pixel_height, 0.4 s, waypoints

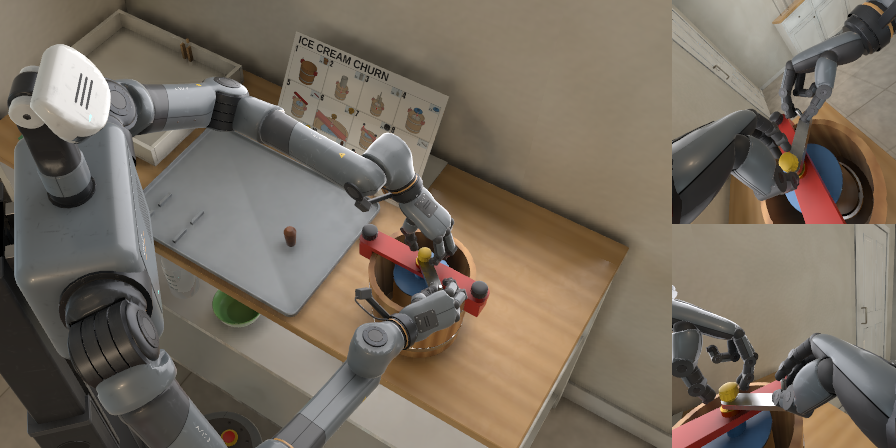R 168 1323 853, 21 59 78, 94 -35 1, 12, tips 16 33 123, 25 62 125, 6 62 125, -13 40 67. L 145 1317 938, -1 100 2, -83 -2 56, 31, tips 17 -24 123, 26 -71 125, 6 -71 124, -13 -40 64. Base. Camera 1572, -2 79 61, 100 2 0

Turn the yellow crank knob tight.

R439288249500500500501t501500501i500500500m500499499r500500499 L424250257500396498498t500498500i500503500m500502500r500500502 B500500500
